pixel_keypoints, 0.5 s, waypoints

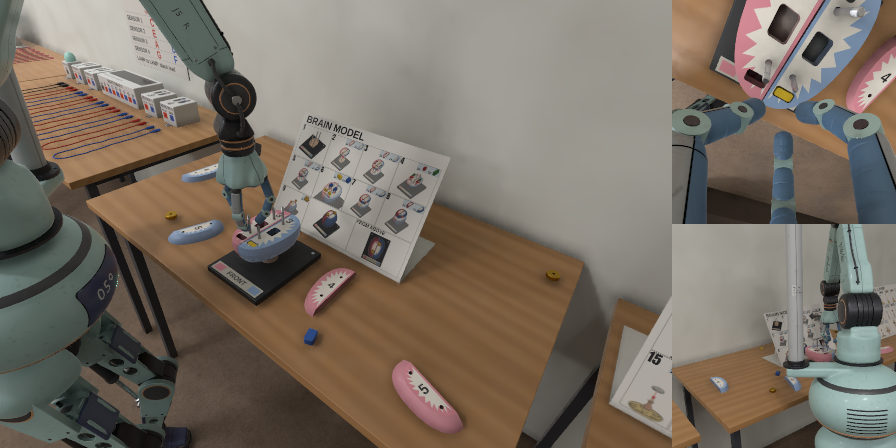R -179 -10 751, -1 83 56, 80 34 -49, 28, tips 0 -26 146, 17 10 147, -17 9 147. Base. Camera 598, 4 -81 -58

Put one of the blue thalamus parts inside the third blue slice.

R404396483403472487421486482t500500500i501500500m499501499 B501500500
